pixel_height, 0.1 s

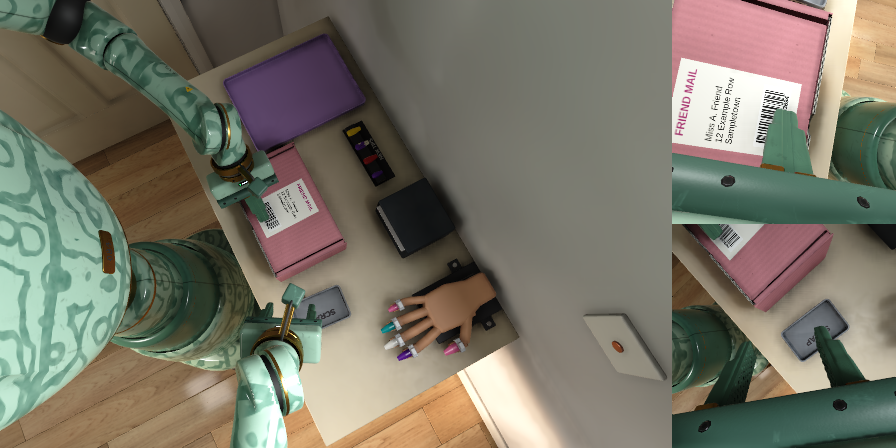R -78 721 10, 1 91 42, 100 0 -4, 58. L -146 803 196, 21 87 -45, -89 -1 -45, 0. Base. Camera 897, 0 98 21, 100 0 0

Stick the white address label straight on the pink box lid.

R289311176 L258208115500499500515 B500500500
